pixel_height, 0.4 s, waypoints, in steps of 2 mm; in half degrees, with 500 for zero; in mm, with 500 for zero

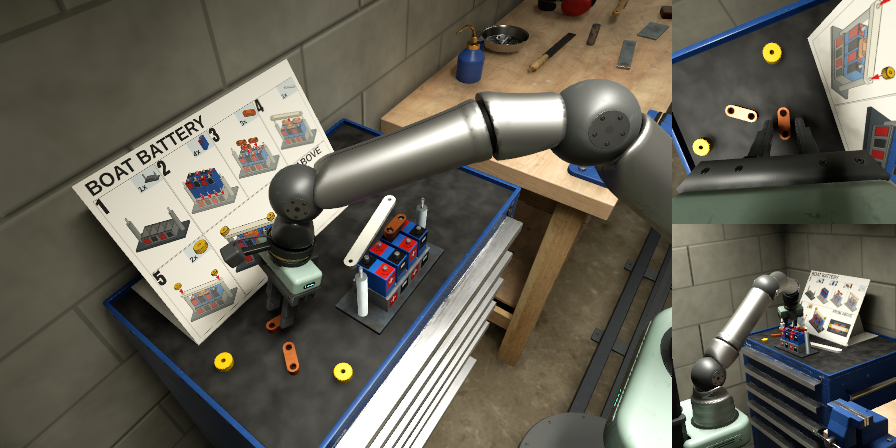R -129 609 397, -24 95 -18, -59 0 81, 31. Camera 1603, -5 72 69, 100 7 0

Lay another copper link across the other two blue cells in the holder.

R281316488
